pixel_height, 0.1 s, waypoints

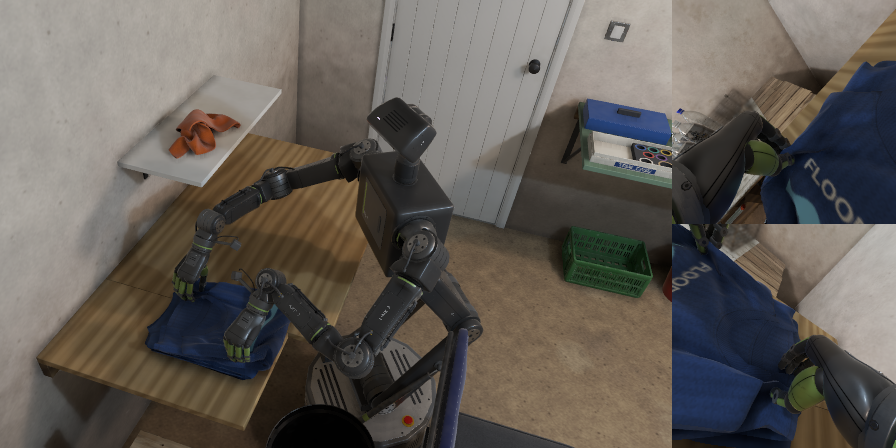R -329 1261 1123, -3 100 -5, -47 -6 -88, 31, tips 15 24 124, 21 69 125, 4 69 125, -13 70 122, -27 72 109. L -179 1239 897, -8 99 -13, 55 15 82, 0, tips 16 -38 125, 21 -54 127, 4 -51 127, -13 -47 122, -28 -49 109. Base. Camera 1327, 5 65 76, 100 -7 0

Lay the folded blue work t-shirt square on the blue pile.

R195290076500501500501t500499500i500500500m500501500r500500500l499500500 L235353087t506452470i498528486m501517490r500501500l500500500 B500500500
